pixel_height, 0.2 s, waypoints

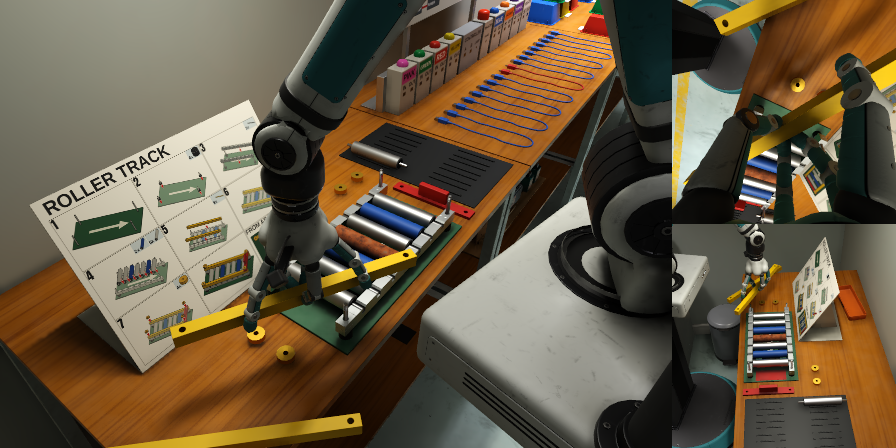R -54 530 507, 1 100 1, -43 0 90, 15, tips 0 -17 146, 89 -29 145, 8 13 145, -8 12 146, -89 -29 145. Base. Camera 662, -1 63 78, 100 1 0

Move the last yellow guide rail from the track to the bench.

R270308132499513501502t500533473i501500500m493473481r506471481l500500500 B500500500
